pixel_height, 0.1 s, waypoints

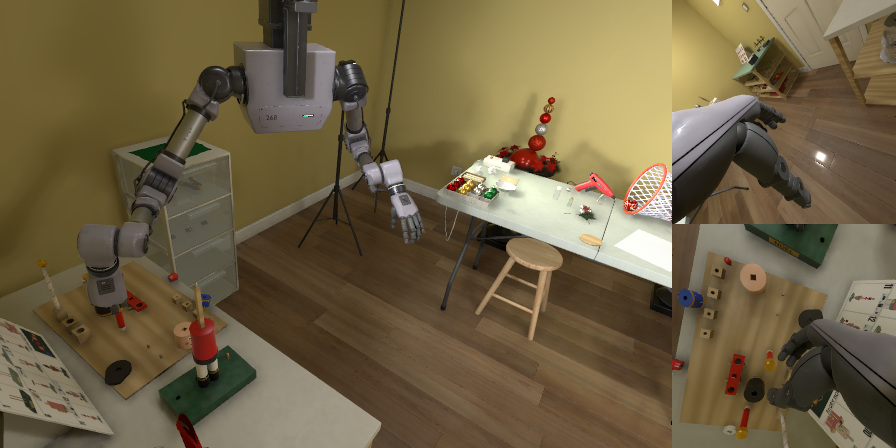R -519 720 802, -46 62 64, 31 79 -53, 42, tips 15 18 124, 23 75 125, 5 75 125, -11 41 66, -27 38 59. L 289 746 1214, 15 99 -4, -34 9 94, 96, tips 15 12 123, 26 -105 124, 5 -106 125, -16 -106 122, -40 -102 103. Base. Camera 898, 4 51 86, 100 -7 0

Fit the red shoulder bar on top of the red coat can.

R112288176507484492501t500500500i500500500m500500500r500500500l500500500 L401232153 B500500500
